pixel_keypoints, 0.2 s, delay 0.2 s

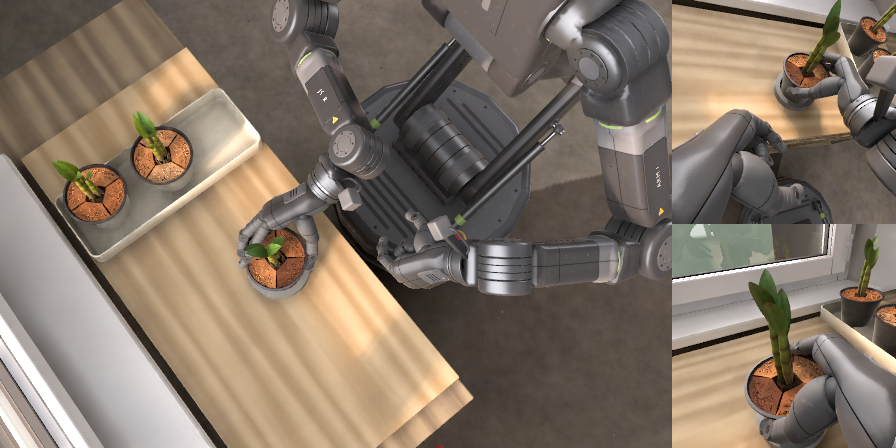R -85 61 1179, -9 85 52, -99 -4 -10, 88, tips 15 6 124, 22 111 122, 3 108 125, -13 105 122, -27 97 106. L 96 10 1139, -22 -56 80, 69 -67 -28, 26, tips 15 -18 124, 15 -76 126, 7 -43 74, -10 -41 67, -21 -39 59. Base. Camera 1239, 0 -29 -96

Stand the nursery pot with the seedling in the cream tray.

R450456496475555495417552497t501523498i498492503m501490501r500499500l499502499 L585578500572491499549524500t500500500m500499499r500500500l500500500 B500500500
